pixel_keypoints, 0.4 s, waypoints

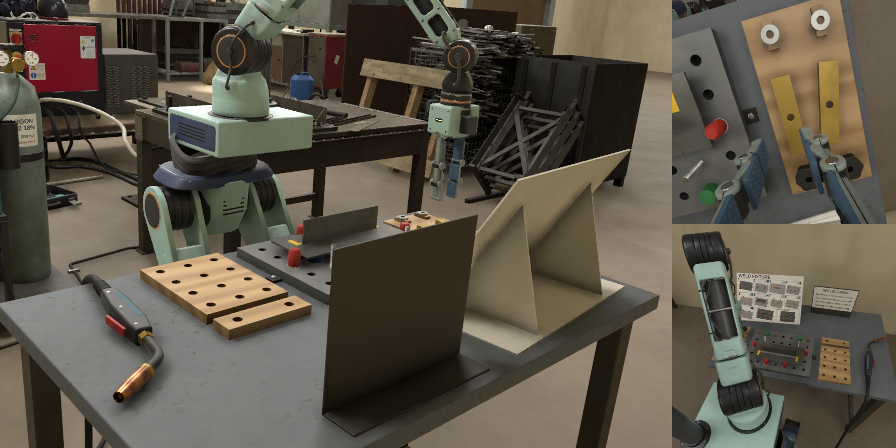R 236 -76 1488, -7 95 30, 74 -16 65, 38. Base. Camera 488, 7 -95 -31

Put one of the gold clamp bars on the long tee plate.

R614364499599449499616444499 B493511500
